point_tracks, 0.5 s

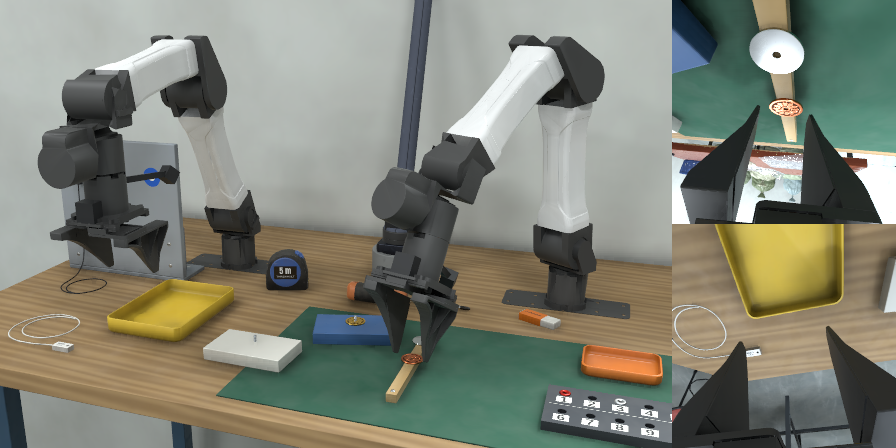R -299 55 1110, 1 96 28, 94 9 -34, 75. L 103 168 1019, -29 95 -13, 81 17 -57, 44. Camera 1277, -1 -96 -28
0: (123.9, 181.1, 1.076)
1: (104.3, 257.4, 1.126)
2: (159.1, 264.2, 1.094)
10: (435.6, 262.9, 1.035)
11: (432.2, 354.2, 1.000)
12: (391.2, 341.9, 1.037)

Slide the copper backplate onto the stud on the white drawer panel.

0: (124.0, 181.1, 1.076)
1: (104.4, 257.4, 1.126)
2: (159.2, 264.2, 1.094)
10: (436.1, 266.6, 1.036)
11: (431.4, 357.4, 1.003)
12: (393.2, 345.9, 1.037)
